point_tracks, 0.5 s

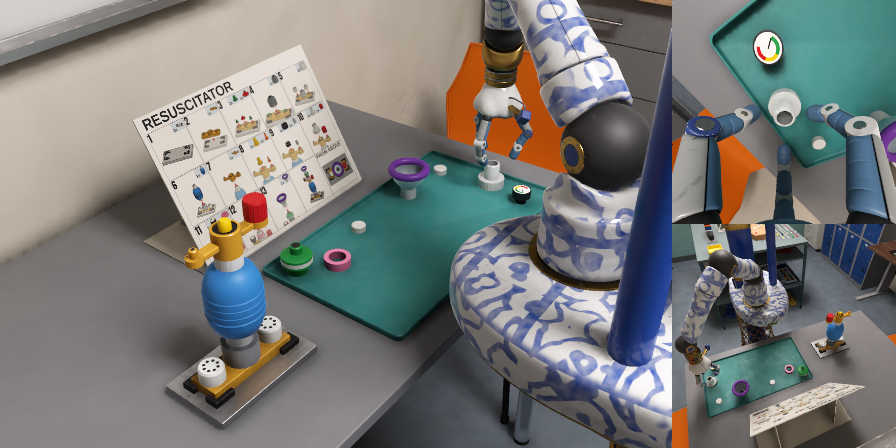R 312 -143 1568, 3 83 56, -99 -6 14, 59, tips 0 -38 147, 32 19 146, -32 19 147. Base. Camera 833, -3 -83 -55
0: (497.7, 94.8, 1.501)
1: (513.1, 151.4, 1.562)
2: (472.4, 149.6, 1.574)
3: (0.000, -0.038, 0.147)
4: (0.032, 0.019, 0.146)
5: (-0.032, 0.019, 0.147)
base: (0.000, 0.000, 0.000)

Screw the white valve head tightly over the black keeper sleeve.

0: (496.9, 100.4, 1.508)
1: (509.1, 156.5, 1.570)
2: (475.5, 155.1, 1.579)
3: (0.000, -0.029, 0.147)
4: (0.027, 0.015, 0.147)
5: (-0.025, 0.015, 0.147)
